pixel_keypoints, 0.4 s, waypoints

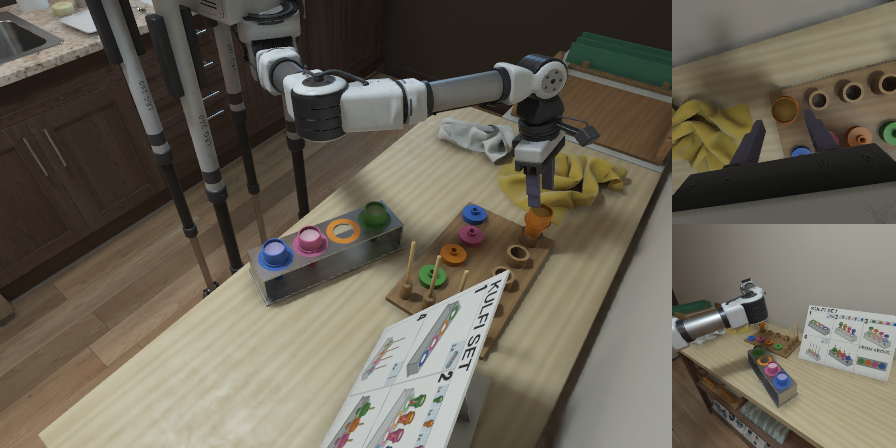R 394 -61 829, 26 81 53, -65 55 -53, 55. Base. Camera 1553, -2 -70 -71

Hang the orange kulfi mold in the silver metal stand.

R703402531 B500500500
